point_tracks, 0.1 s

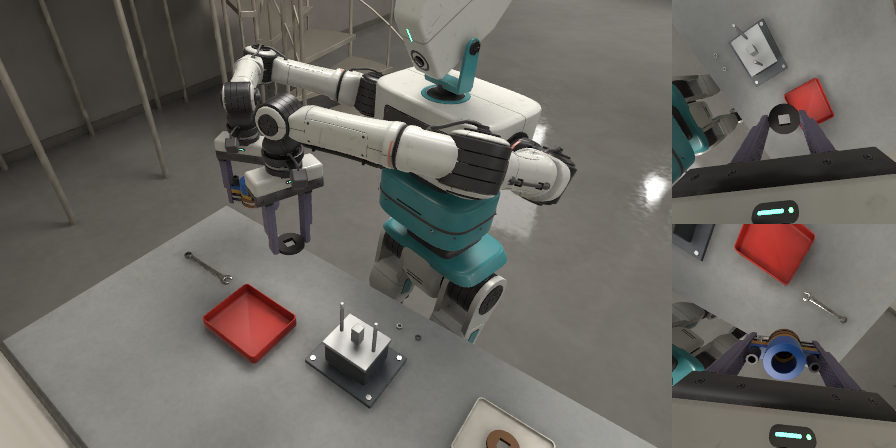R -198 -57 1053, 0 78 63, -97 -16 19, 100. L -90 32 847, -1 77 63, -86 32 -40, 56. Base. Camera 1671, 1 -78 -63
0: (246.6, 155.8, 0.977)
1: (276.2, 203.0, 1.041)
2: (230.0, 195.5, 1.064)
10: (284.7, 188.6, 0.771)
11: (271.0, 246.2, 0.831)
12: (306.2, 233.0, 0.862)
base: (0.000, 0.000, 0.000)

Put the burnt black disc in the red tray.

0: (248.4, 152.1, 0.984)
1: (275.7, 198.9, 1.049)
2: (233.5, 192.2, 1.070)
10: (281.1, 197.1, 0.783)
11: (269.4, 251.2, 0.848)
12: (301.2, 242.0, 0.870)
